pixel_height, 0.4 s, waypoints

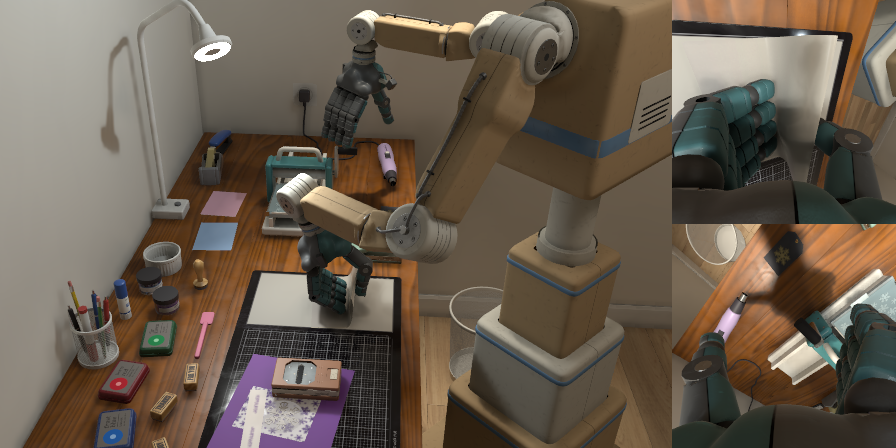R 73 786 1772, 0 100 0, -76 0 -64, 156, tips 0 -96 181, 43 93 184, 14 93 184, -14 93 184, -43 93 184. L 28 977 1289, 40 92 -2, 92 -40 -4, 22, tips 0 26 180, 43 -22 182, 14 -22 182, -14 -22 182, -43 -22 182. Camera 1017, 0 53 85, 100 0 0

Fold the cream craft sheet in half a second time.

R362124231500500500500 L346291036500499488490t500492498i500501500m500501500r500501500l500501500
